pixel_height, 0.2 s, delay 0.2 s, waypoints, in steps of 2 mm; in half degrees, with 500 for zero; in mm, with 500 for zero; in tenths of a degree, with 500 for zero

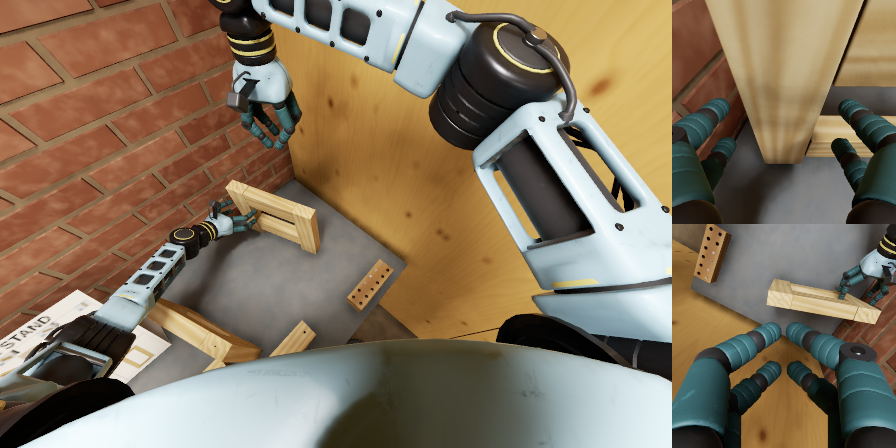R -111 294 370, 0 100 0, -98 0 21, 3, tips 19 -10 132, 19 9 131, -19 10 131, -19 -10 132. L -328 674 449, 34 50 80, 92 0 -39, 84, tips 19 50 131, 19 -50 131, -19 -50 131, -19 50 131. Base. Camera 1597, 0 86 51, 100 0 0

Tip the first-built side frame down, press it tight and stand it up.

R276135652500499500501i500500500m500500500r500500500 L246208453500500499474t500485500i500513500m500513500r500485500 B500500500
